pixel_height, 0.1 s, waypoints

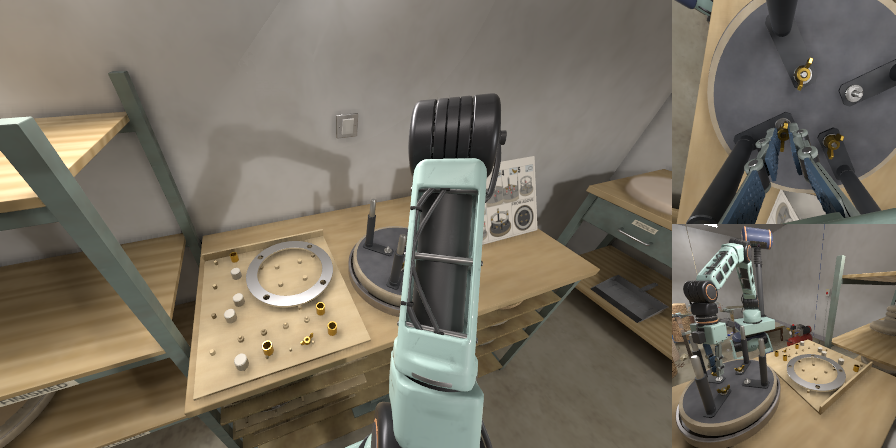R 279 562 587, 3 100 4, -80 -1 61, 16. Base. Camera 679, 0 61 79, 100 0 0

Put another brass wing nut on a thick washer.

R424252113500500500484 B500500500
